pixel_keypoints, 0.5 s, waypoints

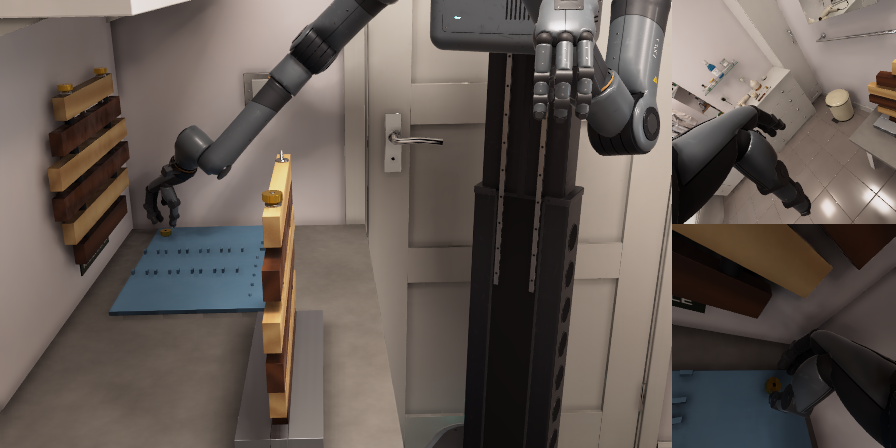R -416 -12 1788, 2 94 33, -83 -17 53, 36, tips 17 21 123, 26 73 124, 6 74 124, -13 41 67. L 266 -154 919, 2 94 33, 23 -32 92, 96, tips 17 13 122, 29 -106 123, 6 -107 125, -18 -107 121. Camera 627, -2 -94 -33

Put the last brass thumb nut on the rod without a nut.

R325436505339510504321503506t500500500i500499500m500499500r500500500 L718165500
